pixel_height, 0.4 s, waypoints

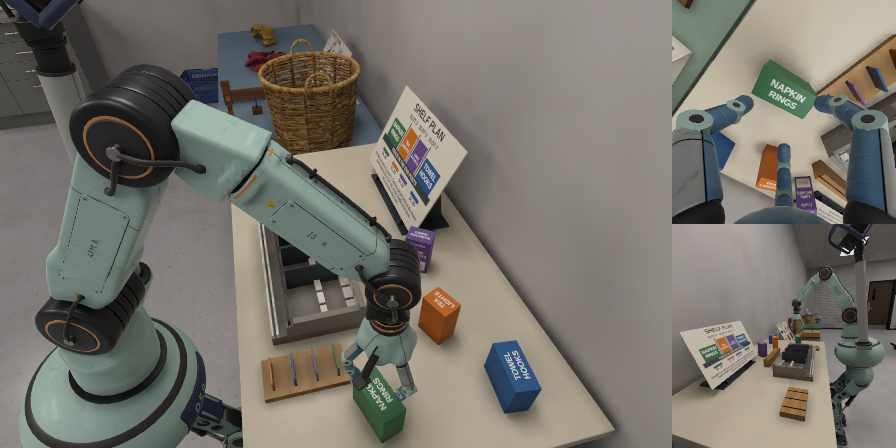R 61 660 356, -1 100 0, -51 0 86, 77, tips 0 -47 147, 41 23 147, -40 23 147. Base. Camera 821, -2 66 75, 100 3 0

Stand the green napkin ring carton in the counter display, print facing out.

R388392127499499500501t500500500i501500500m500500500 B500500500
